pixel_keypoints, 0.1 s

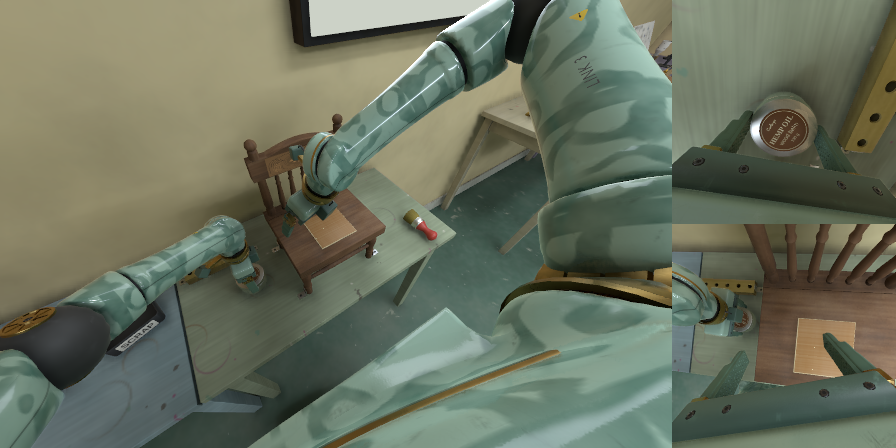R -73 -16 528, -33 38 86, 64 -59 50, 104. L -256 156 669, -1 65 76, -49 -67 56, 83. Base. Head -31 50. Camera 652, 0 -65 -76

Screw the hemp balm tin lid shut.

R481449503449512502486467502 L401547510416559509413602505 B500500500
